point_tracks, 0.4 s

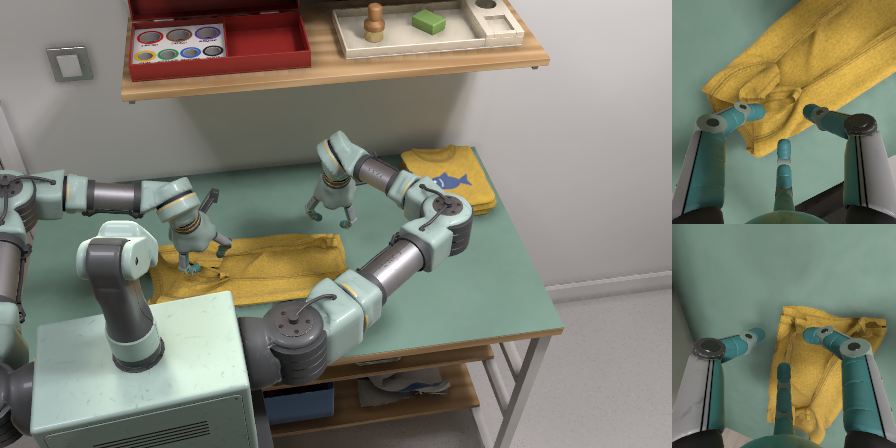R -7 -24 1586, -5 49 87, -27 83 -48, 50, tips 0 -33 147, 29 16 147, -29 16 147. L -284 65 1483, 6 46 88, 100 -7 -3, 50, tips 0 33 146, 29 -16 146, -28 -16 146. Base. Camera 1993, 1 -71 -70
0: (334.8, 184.6, 1.481)
1: (336.2, 200.0, 1.603)
2: (327.9, 225.1, 1.569)
3: (0.000, -0.033, 0.147)
4: (0.029, 0.016, 0.147)
5: (-0.029, 0.016, 0.147)
10: (189.1, 227.7, 1.377)
11: (219.0, 252.1, 1.481)
12: (187.0, 254.3, 1.484)
13: (0.000, 0.033, 0.146)
14: (0.029, -0.016, 0.146)
15: (-0.028, -0.016, 0.146)
base: (0.000, 0.000, 0.000)

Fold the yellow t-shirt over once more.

0: (333.5, 183.6, 1.489)
1: (333.7, 200.0, 1.610)
2: (328.7, 225.4, 1.574)
10: (189.8, 229.1, 1.377)
11: (219.8, 251.3, 1.484)
12: (188.1, 259.2, 1.480)
14: (0.029, -0.017, 0.146)
